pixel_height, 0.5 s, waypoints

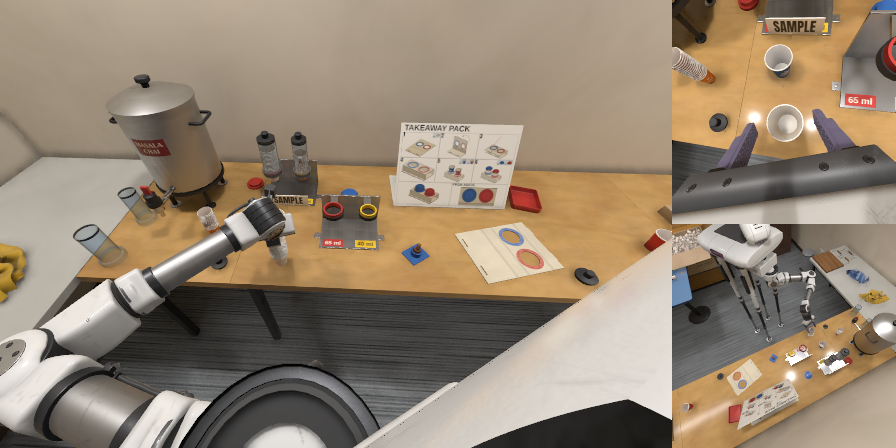R -173 556 465, -15 84 53, 96 0 27, 77. Base. Camera 706, 0 74 67, 100 0 0

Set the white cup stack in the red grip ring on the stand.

R275237113500500500500 B500500500
